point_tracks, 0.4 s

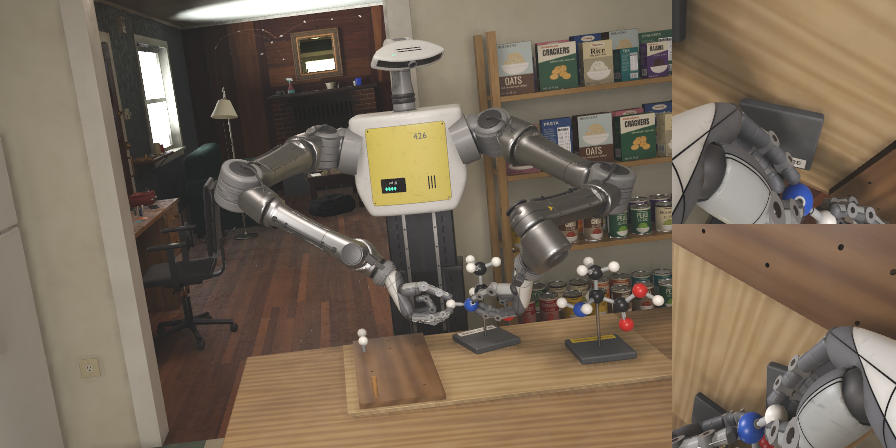R 251 178 1708, 97 -1 -25, 2 100 1, 10, tips 17 38 133, 26 67 136, 5 63 135, -11 46 60. L 319 175 1673, -75 20 62, -53 -75 -40, 14, tips 16 -36 134, 26 -65 135, 7 -67 136, -11 -44 72. Base. Camera 648, -12 -97 -19
0: (393.5, 301.3, 1.738)
1: (445.9, 295.2, 1.708)
2: (446.1, 308.6, 1.708)
3: (0.017, 0.038, 0.133)
4: (0.026, 0.067, 0.136)
5: (0.005, 0.063, 0.135)
6: (-0.011, 0.046, 0.060)
10: (528.7, 294.7, 1.598)
11: (475.5, 296.8, 1.666)
12: (482.6, 307.8, 1.679)
13: (0.016, -0.036, 0.134)
14: (0.026, -0.065, 0.135)
15: (0.007, -0.067, 0.136)
16: (-0.011, -0.044, 0.072)
base: (0.000, 0.000, 0.000)

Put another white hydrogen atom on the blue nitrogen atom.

0: (395.6, 299.5, 1.731)
1: (448.5, 296.8, 1.705)
2: (448.4, 305.9, 1.705)
3: (0.021, 0.074, 0.115)
4: (0.022, 0.045, 0.128)
5: (0.005, 0.046, 0.126)
10: (526.4, 294.8, 1.599)
11: (473.5, 296.8, 1.668)
12: (480.3, 307.4, 1.681)
13: (0.016, -0.036, 0.135)
14: (0.026, -0.065, 0.136)
15: (0.007, -0.064, 0.135)
16: (-0.011, -0.043, 0.071)
